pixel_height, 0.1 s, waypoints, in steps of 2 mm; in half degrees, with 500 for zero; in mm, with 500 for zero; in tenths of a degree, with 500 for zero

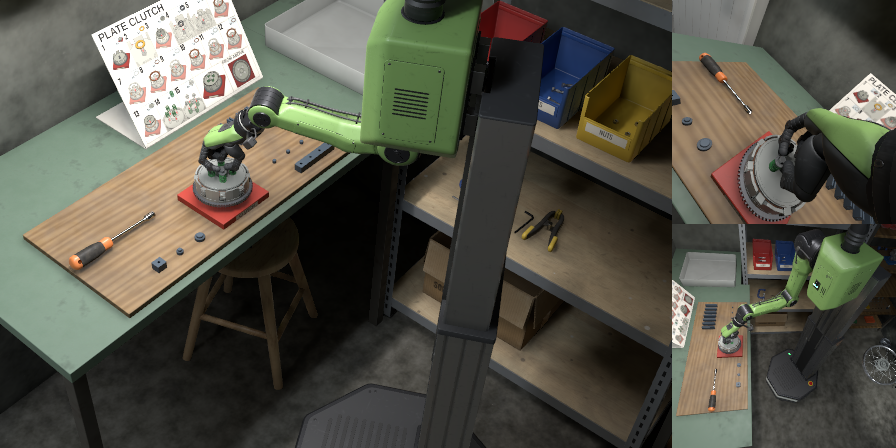R -204 1351 1588, 0 100 0, -94 0 35, 0, tips 10 37 107, 24 54 109, 7 44 70, -10 42 62. Base. Camera 2317, 3 69 73, 100 -4 0

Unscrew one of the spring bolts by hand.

R221170483500500500503t502496500i500505500m500500500r500500500 B500500500
